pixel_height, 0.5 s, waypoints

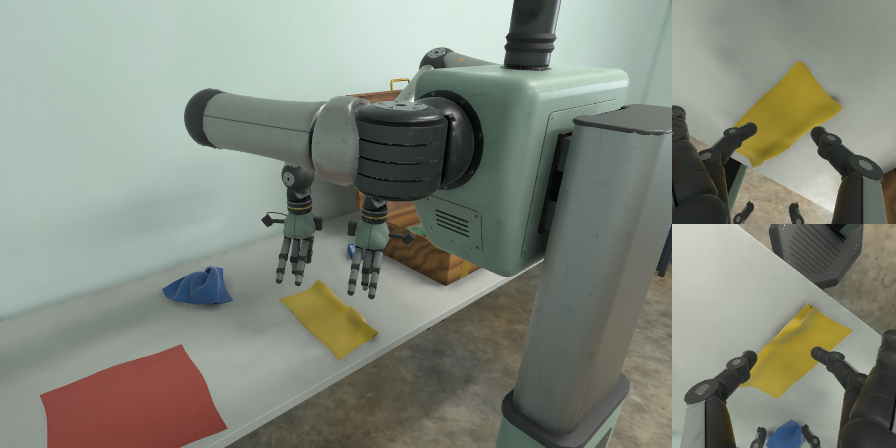R 88 551 939, -4 100 -2, -23 -3 -97, 62, tips 0 -41 145, 23 102 129, 0 39 146, -23 102 129. L -74 553 991, 4 100 -3, 25 2 97, 62, tips 0 41 145, 23 -103 129, 0 -39 147, -23 -103 129. Base. Camera 684, 1 41 91, 100 -2 0

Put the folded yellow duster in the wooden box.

R362275117500456502503t500499500m500502500r500501500 L297279114499455499504t500502500i500500500m500499500r500500500 B500500500
